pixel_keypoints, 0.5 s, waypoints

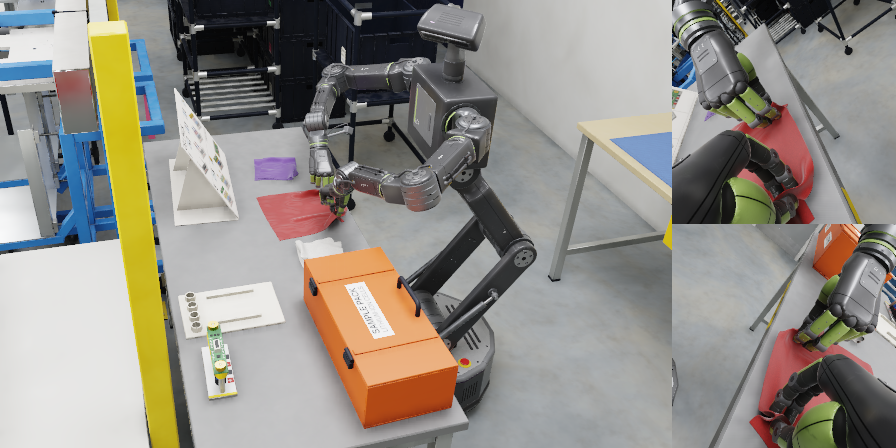R -33 -108 2408, -3 83 55, 19 55 -82, 0, tips 16 43 122, 23 59 125, 6 57 124, -10 42 57, -22 42 52. L 6 -33 2291, -3 83 56, 39 53 -76, 0, tips 17 -45 122, 23 -59 125, 6 -56 124, -10 -42 57, -22 -41 52. Base. Camera 1257, 3 -83 -55

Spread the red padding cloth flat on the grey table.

R490399503487442508489453498t499481502i500510500m500512501r500499507l501498506 L503435497505491493499479502t498520502i501491500m500487501r500501507l500502506 B500500500
